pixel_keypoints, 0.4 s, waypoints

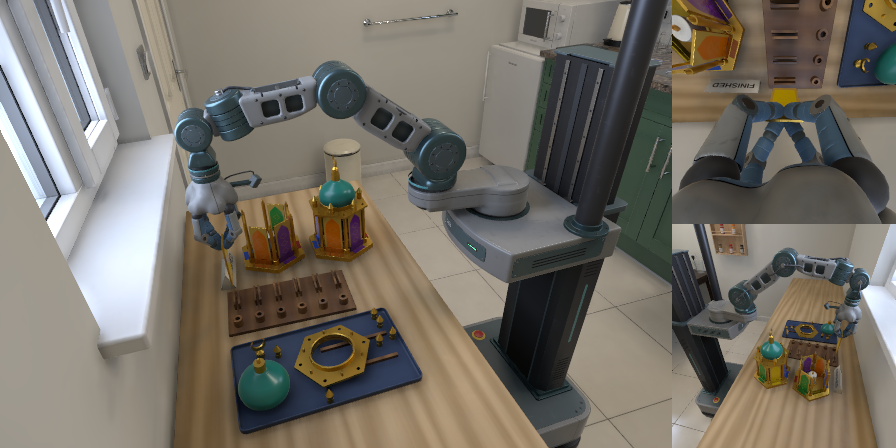R -255 38 977, 6 84 54, -53 49 -70, 6, tips 0 -13 156, 13 0 155, 0 12 155, -11 0 156. Base. Camera 730, -7 -84 -54

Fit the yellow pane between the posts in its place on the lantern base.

R380397517394468512387472519t500513493i480500488m500481488r521500487 B500500500
